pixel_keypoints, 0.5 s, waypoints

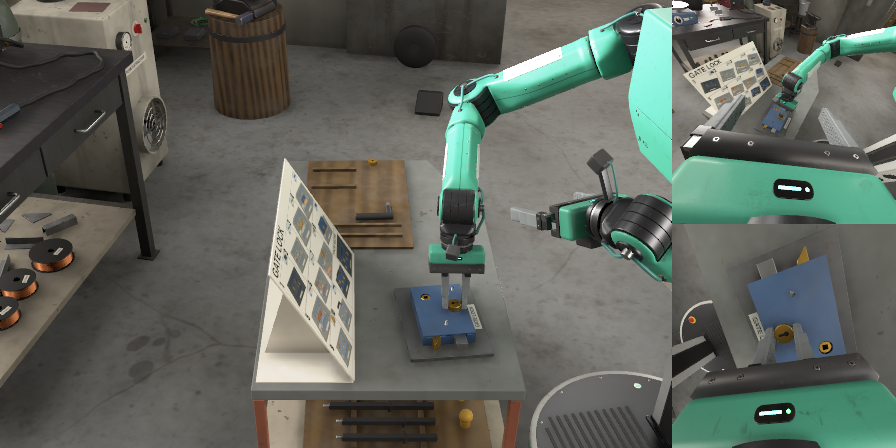R 248 163 1724, 1 95 31, -100 -1 6, 27. L 335 -27 1296, -39 -16 91, 91 -20 36, 110. Base. Camera 1152, -1 -83 -56

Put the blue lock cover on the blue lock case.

R619530500625612499608612499 L763490500744461500677485500 B500500500
